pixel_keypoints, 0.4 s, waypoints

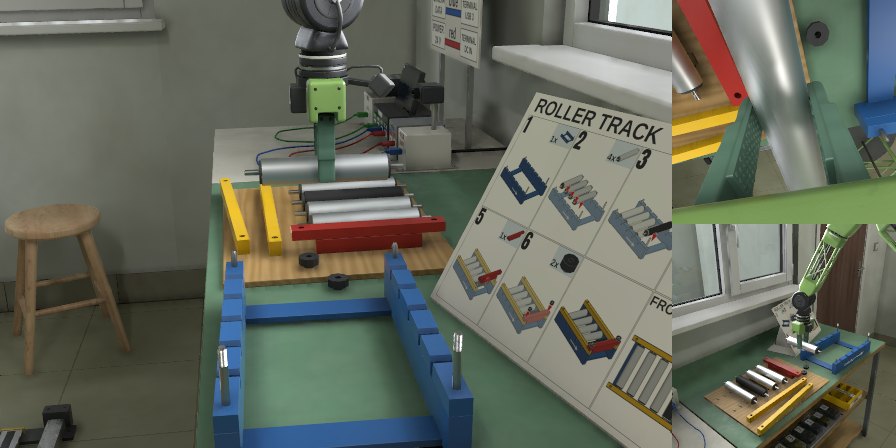R -15 -65 1075, 2 94 33, 11 32 -94, 37. Base. Camera 434, -2 -95 -32

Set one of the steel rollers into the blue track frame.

R479365382480503372482512401
